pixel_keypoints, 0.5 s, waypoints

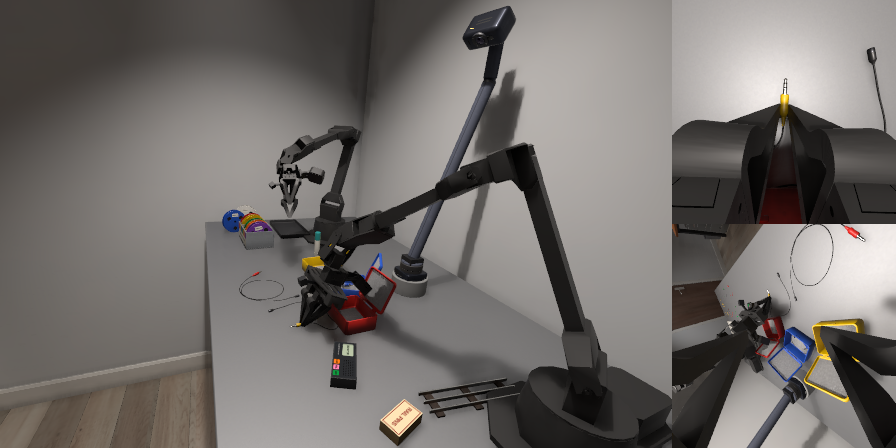R -133 -48 901, 13 85 -51, -13 52 84, 66. L -68 214 680, -43 90 9, -39 -28 88, 7. Camera 408, 7 -96 -27

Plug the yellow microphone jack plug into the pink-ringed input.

R452427500454461500454486500 L491566497468637487472644497
